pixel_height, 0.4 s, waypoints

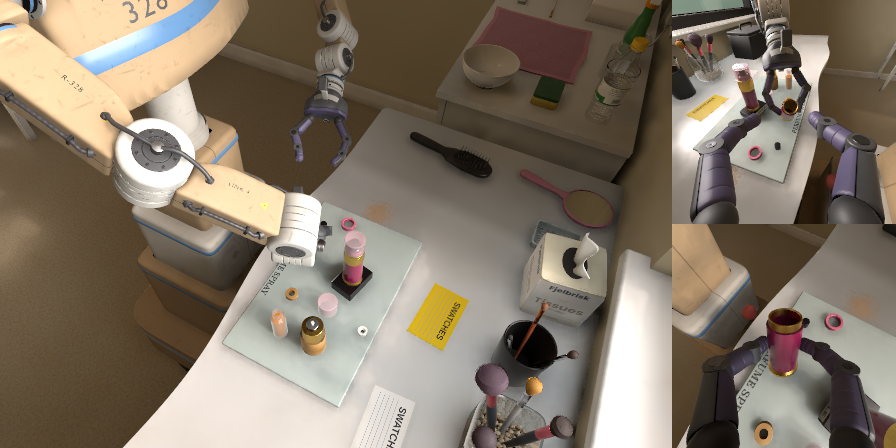R -56 758 572, 0 74 68, 100 0 1, 30, tips 0 -24 145, 0 23 146. L -29 668 687, -14 34 -93, -99 0 15, 55, tips 0 37 146, 0 -35 147. Base. Camera 839, 1 79 61, 100 -1 0

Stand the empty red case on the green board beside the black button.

R302231071533548493485t500526489i500465483 L316156171500500500501t500500500i500500500 B500500500
